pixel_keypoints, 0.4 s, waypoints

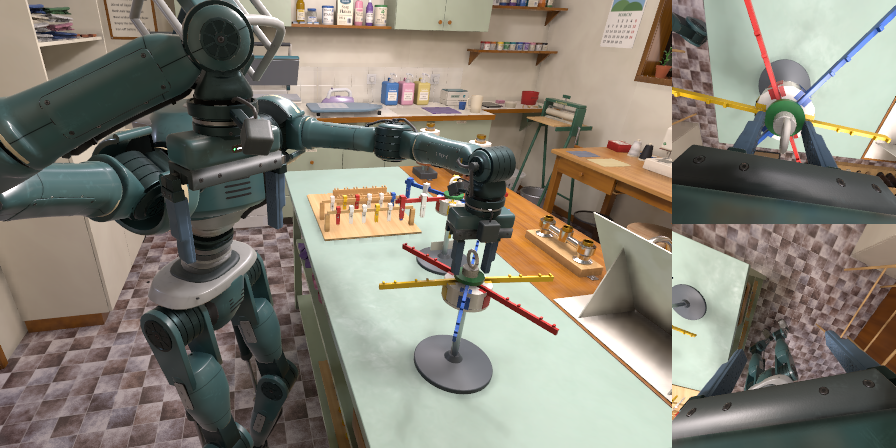R -119 10 479, -3 90 44, -69 30 -66, 110. L 265 84 803, -3 90 44, 99 -3 13, 51. Base. Camera 1511, 3 -90 -44

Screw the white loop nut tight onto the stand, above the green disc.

R389359500 L644479501642561498624562503
